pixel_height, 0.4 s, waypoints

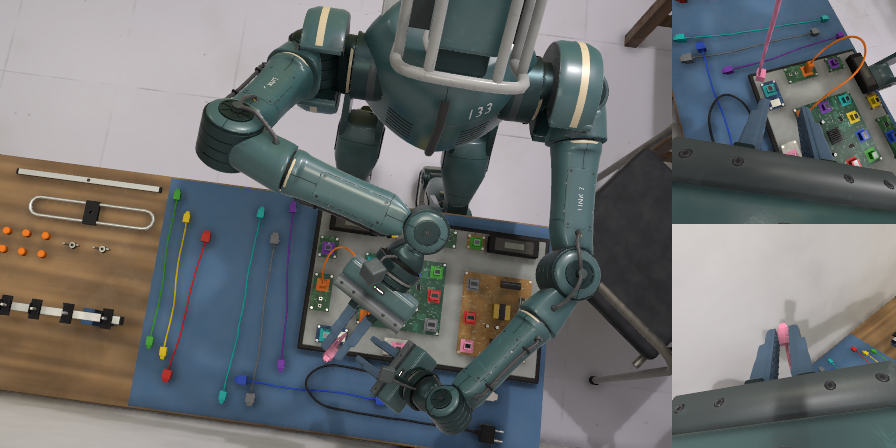R 7 963 28, -59 32 -74, -78 1 62, 13. L 73 1254 26, -55 70 45, 63 0 78, 34. Base. Camera 1420, 1 98 21, 100 -1 0

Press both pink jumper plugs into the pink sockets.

R335346458500500500487 L369351165
